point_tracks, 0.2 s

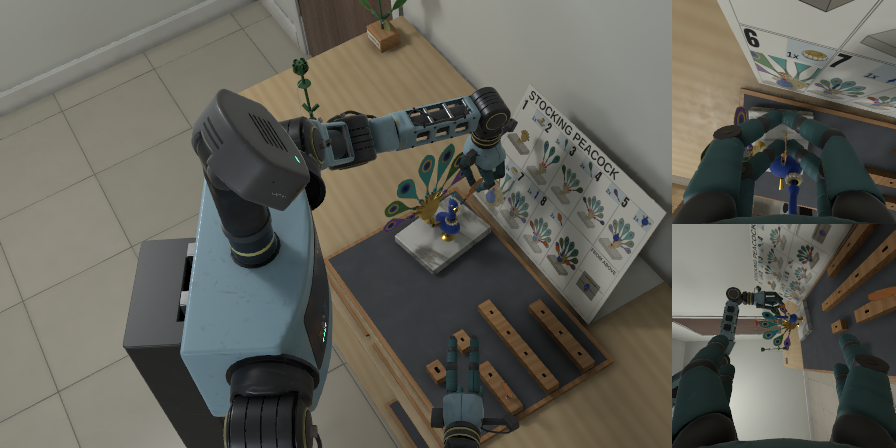R 228 253 1619, 15 -66 74, 17 75 63, 112, tips 19 -66 131, 19 66 131, -19 66 131, -19 -66 131. L 311 -95 1983, 6 58 81, 66 59 -47, 0, tips 19 5 131, 19 -9 130, -19 -5 131, -19 9 131. Base. Camera 1669, -14 -61 -78
0: (461.9, 423.8, 1.531)
1: (462.5, 342.5, 1.578)
2: (468.5, 391.9, 1.661)
3: (0.019, -0.066, 0.131)
4: (0.019, 0.066, 0.131)
5: (-0.019, 0.066, 0.131)
6: (-0.019, -0.066, 0.131)
10: (484.2, 142.2, 1.885)
11: (483.8, 181.2, 1.978)
12: (476.9, 175.9, 1.987)
13: (0.019, 0.005, 0.131)
14: (0.019, -0.009, 0.130)
15: (-0.019, -0.005, 0.131)
16: (-0.019, 0.009, 0.131)
base: (0.000, 0.000, 0.000)

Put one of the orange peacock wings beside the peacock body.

0: (462.0, 423.9, 1.530)
1: (462.5, 342.6, 1.577)
2: (468.5, 392.0, 1.661)
10: (482.2, 144.4, 1.886)
11: (481.8, 183.3, 1.979)
12: (474.9, 178.1, 1.989)
13: (0.019, 0.002, 0.130)
14: (0.019, -0.005, 0.129)
15: (-0.019, 0.001, 0.129)
16: (-0.019, 0.003, 0.129)
